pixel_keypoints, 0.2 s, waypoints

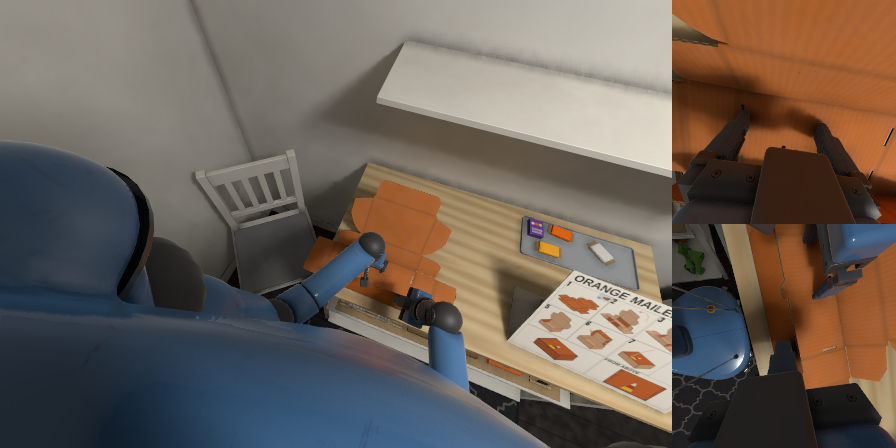R 194 238 826, -23 10 97, 40 -90 19, 0. L 112 136 938, 7 35 94, 92 35 -20, 93. Base. Camera 900, 0 -49 -87

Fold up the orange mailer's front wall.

R583643486558638483562624487 L531547512546570508514548512 B500500500
